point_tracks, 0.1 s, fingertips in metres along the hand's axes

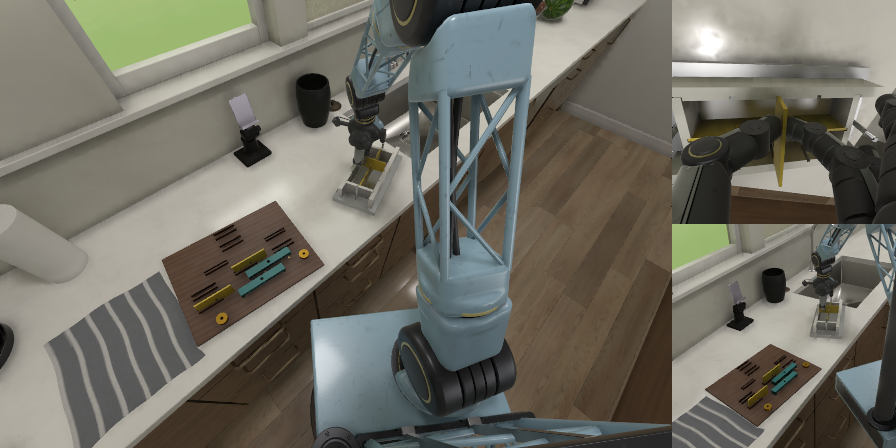R 98 -231 947, 9 38 92, 41 -85 32, 0, tips 0 -13 175, 30 97 176, 0 7 177, -30 94 177. Camera 1675, 0 -56 -83
0: (363.8, 131.4, 0.837)
1: (362.4, 157.8, 0.944)
2: (364.7, 153.3, 0.950)
3 thumb: (0.000, -0.013, 0.175)
4 index: (0.030, 0.097, 0.176)
5 middle: (0.000, 0.007, 0.177)
6 ring: (-0.030, 0.094, 0.177)

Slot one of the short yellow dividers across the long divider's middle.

0: (363.5, 133.2, 0.842)
1: (362.2, 159.3, 0.950)
2: (364.4, 154.7, 0.956)
3 thumb: (0.000, 0.014, 0.160)
4 index: (0.030, 0.096, 0.176)
5 middle: (0.000, -0.031, 0.152)
